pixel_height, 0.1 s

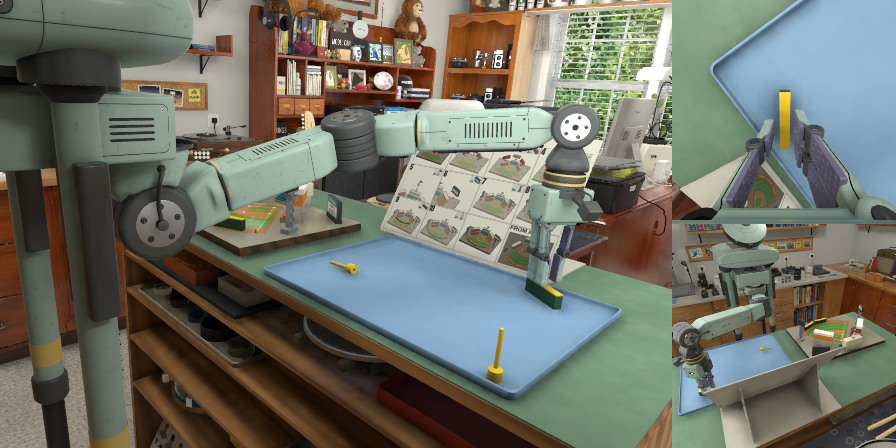R 377 294 801, 0 100 0, -98 0 -21, 23. Base. Camera 349, 1 27 96, 100 -5 0

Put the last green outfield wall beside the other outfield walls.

R545278041500500500508
